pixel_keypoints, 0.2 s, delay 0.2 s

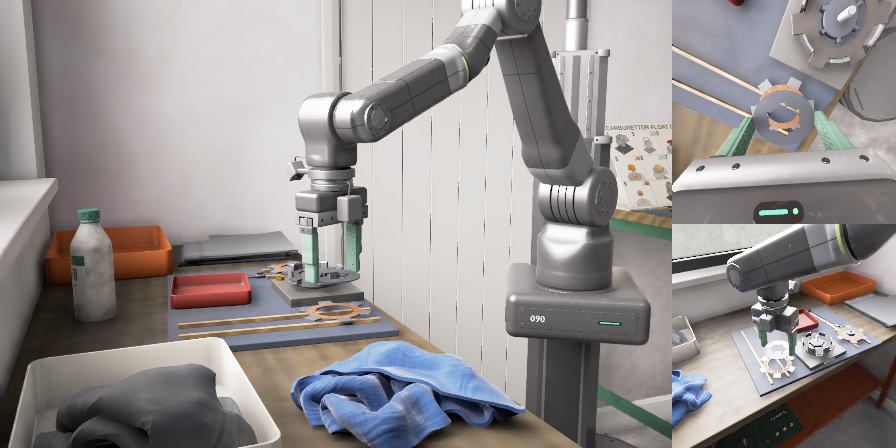R -4 68 1003, 2 99 17, 68 -13 72, 80. Camera 312, -1 -99 -16

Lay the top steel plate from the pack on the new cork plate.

R496488503476615507517596499
